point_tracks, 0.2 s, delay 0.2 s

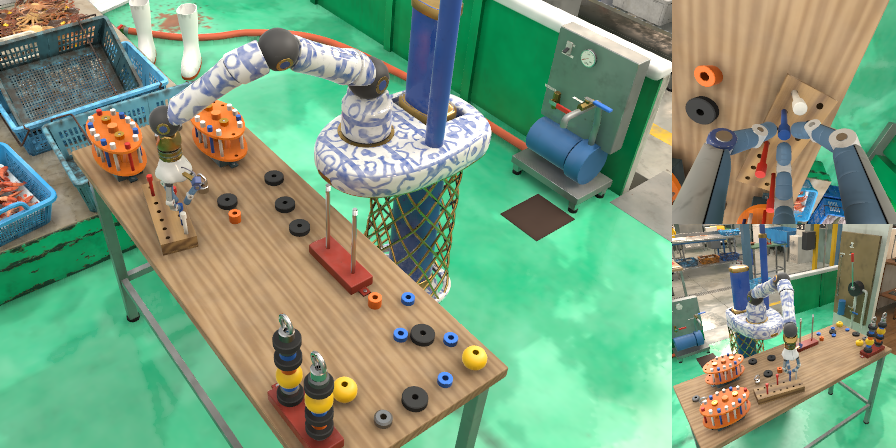R -411 -58 1869, -1 75 66, -94 21 -25, 19, tips 0 -18 145, 15 9 145, -15 8 145. Base. Camera 1326, 1 -74 -67
0: (171.7, 164.2, 1.790)
1: (185.9, 199.4, 1.874)
2: (171.0, 202.4, 1.865)
3: (0.000, -0.018, 0.145)
4: (0.015, 0.009, 0.145)
5: (-0.015, 0.008, 0.145)
base: (0.000, 0.000, 0.000)

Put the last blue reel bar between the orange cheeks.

0: (172.5, 167.3, 1.797)
1: (185.5, 202.5, 1.881)
2: (172.6, 205.1, 1.872)
3: (0.000, -0.020, 0.147)
4: (0.017, 0.010, 0.147)
5: (-0.017, 0.010, 0.147)
